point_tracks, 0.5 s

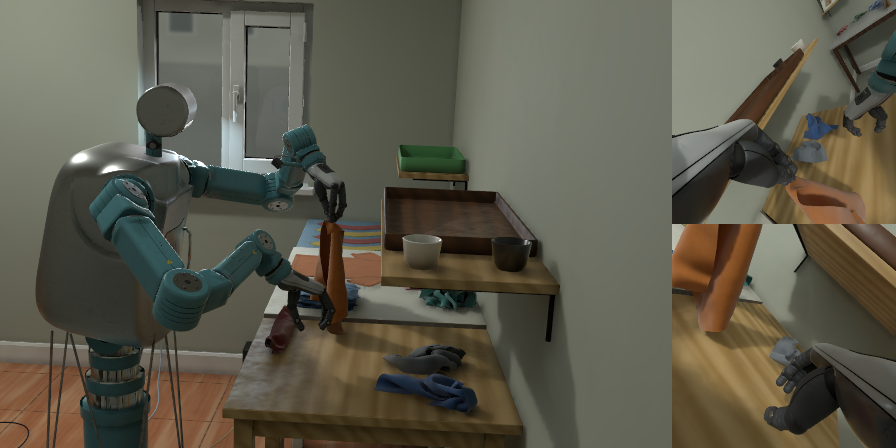R -56 227 1872, 10 97 23, 98 -13 13, 31, tips 15 24 124, 21 70 125, 4 70 125. L -10 -16 2037, 8 99 9, -72 0 69, 0, tips 13 -45 124, 21 -49 125, 4 -45 125. Base. Camera 710, 4 -98 -21
0: (304.8, 272.4, 1.844)
1: (299.2, 324.6, 1.869)
2: (321.6, 321.3, 1.875)
3: (0.015, 0.024, 0.124)
4: (0.021, 0.070, 0.125)
5: (0.004, 0.070, 0.125)
10: (326.6, 167.8, 2.027)
11: (327.8, 216.3, 2.044)
12: (333.7, 216.3, 2.031)
13: (0.013, -0.045, 0.124)
14: (0.021, -0.049, 0.125)
15: (0.004, -0.045, 0.125)
base: (0.000, 0.000, 0.000)

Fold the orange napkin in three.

5: (0.004, 0.071, 0.126)
10: (327.8, 153.9, 2.015)
11: (328.2, 202.7, 2.035)
12: (334.1, 202.8, 2.021)
13: (0.018, -0.071, 0.112)
14: (0.019, -0.030, 0.116)
15: (0.005, -0.038, 0.121)
